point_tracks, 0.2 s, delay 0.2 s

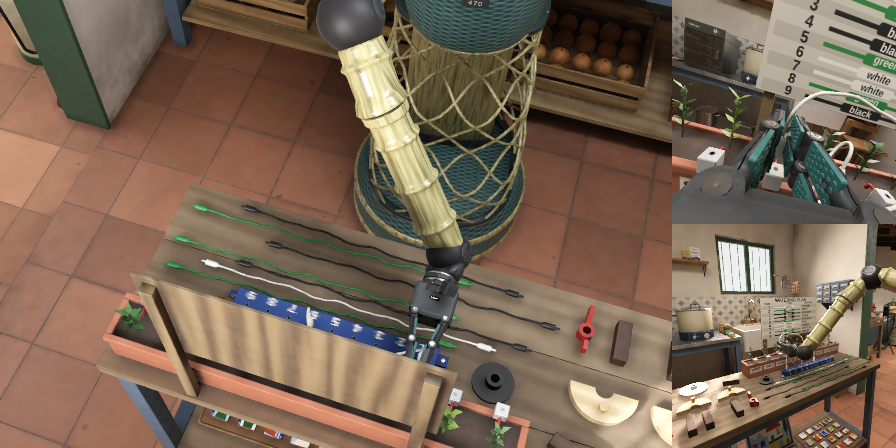R 142 246 1417, -32 83 -46, -95 -27 17, 11. Base. Camera 2308, 0 -52 -85
0: (432.7, 302.4, 1.472)
1: (423.3, 363.8, 1.414)
2: (406.5, 358.6, 1.420)
base: (0.000, 0.000, 0.000)

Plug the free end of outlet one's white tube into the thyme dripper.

0: (429.4, 305.1, 1.485)
1: (417.4, 363.9, 1.422)
2: (406.6, 360.5, 1.425)
